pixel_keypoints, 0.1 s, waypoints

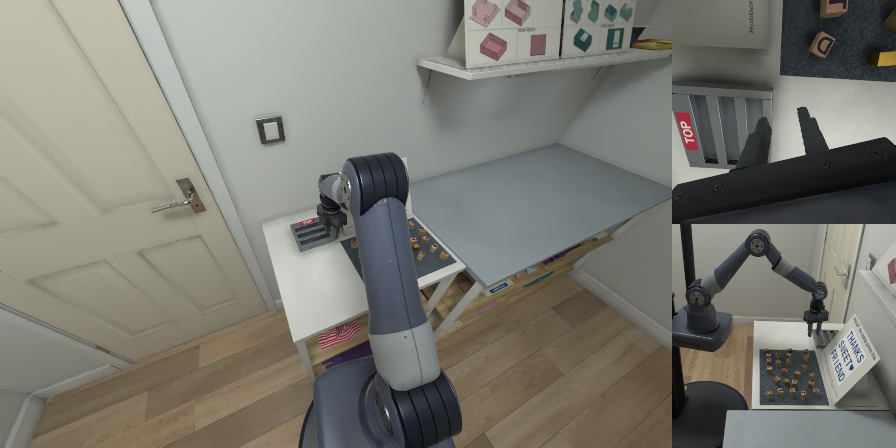R -16 35 856, 0 70 71, 69 52 -51, 34. Base. Camera 702, 0 -71 -70

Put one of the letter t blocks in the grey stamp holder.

R505481487498512485510521491 B500500500
